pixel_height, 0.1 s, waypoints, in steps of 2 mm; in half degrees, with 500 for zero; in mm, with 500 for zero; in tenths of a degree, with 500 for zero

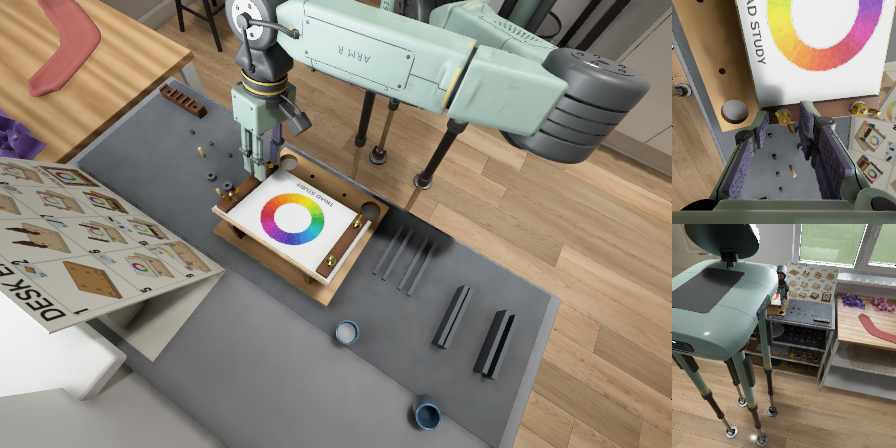R -108 484 321, -14 97 -22, -63 -26 -74, 37. Base. Camera 1375, 4 92 38, 100 -5 0

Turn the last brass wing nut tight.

R264160446500501500463
